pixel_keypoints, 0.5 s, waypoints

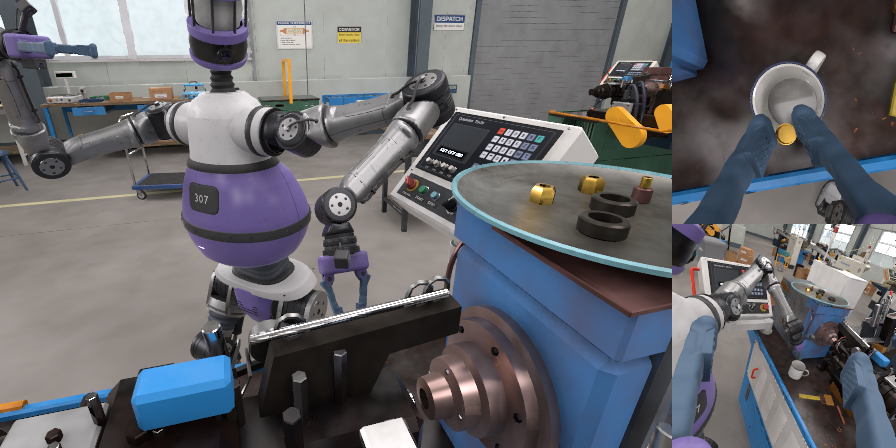R -572 -376 830, 98 13 -16, -20 36 -91, 100. L 28 175 707, 14 99 -7, -96 12 -25, 15. Camera 595, -1 -92 -40

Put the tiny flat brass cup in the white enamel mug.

R189234500 L507566493509666494524661492
